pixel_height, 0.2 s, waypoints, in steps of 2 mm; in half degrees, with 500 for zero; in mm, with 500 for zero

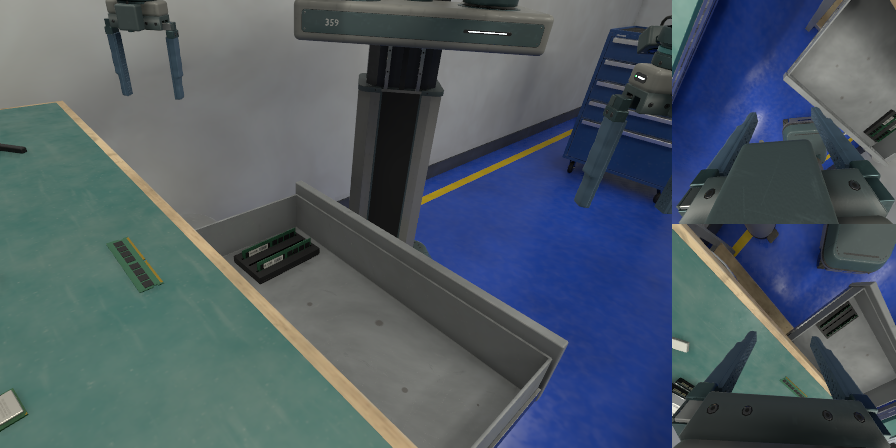R -307 205 728, 0 100 0, 100 0 -6, 80. L 335 205 403, 0 100 0, -100 0 6, 80. Camera 1229, 3 54 84, 100 -5 0

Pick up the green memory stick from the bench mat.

R150090512500496500476 L614195512502504504490
